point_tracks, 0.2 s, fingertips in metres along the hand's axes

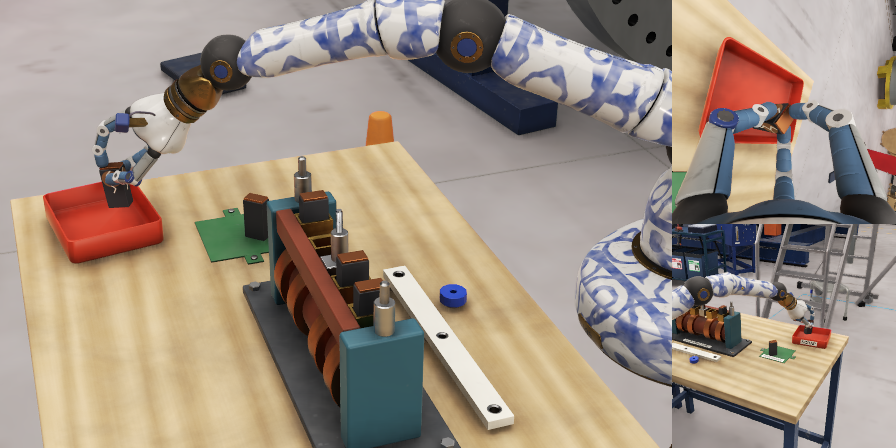R -323 -81 1616, -71 54 45, -21 -77 60, 18, tips 0 -18 145, 13 8 144, -16 9 145. Camera 832, -1 -87 -50
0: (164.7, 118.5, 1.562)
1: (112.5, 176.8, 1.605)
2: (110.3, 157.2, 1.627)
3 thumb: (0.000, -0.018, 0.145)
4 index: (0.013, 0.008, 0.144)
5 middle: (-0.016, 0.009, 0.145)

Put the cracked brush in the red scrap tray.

0: (163.7, 132.5, 1.572)
1: (111.0, 185.4, 1.619)
2: (109.8, 173.3, 1.633)
3 thumb: (-0.001, -0.006, 0.140)
4 index: (0.006, 0.004, 0.141)
5 middle: (-0.004, -0.003, 0.138)
